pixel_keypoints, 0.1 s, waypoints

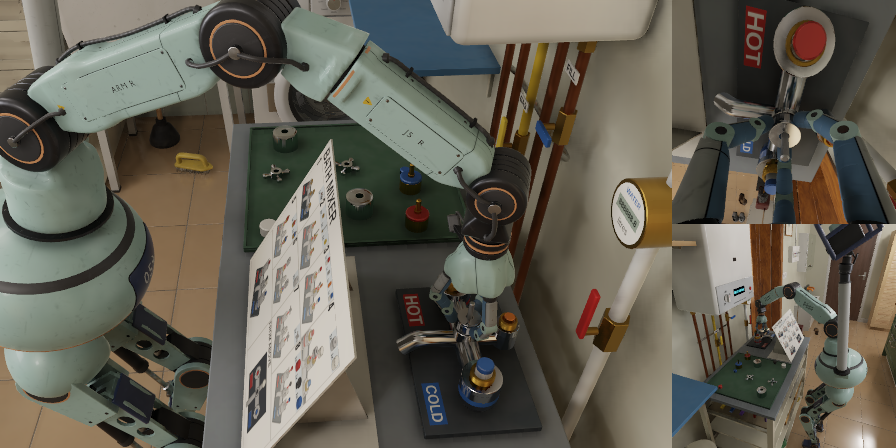R 198 140 945, -1 75 67, 97 17 -18, 30, tips 0 -22 146, 22 8 147, -21 13 146. Base. Camera 827, 0 -75 -66

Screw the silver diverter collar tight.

R643555498623627506639651491t500507497i484497494m510493495 B499500500
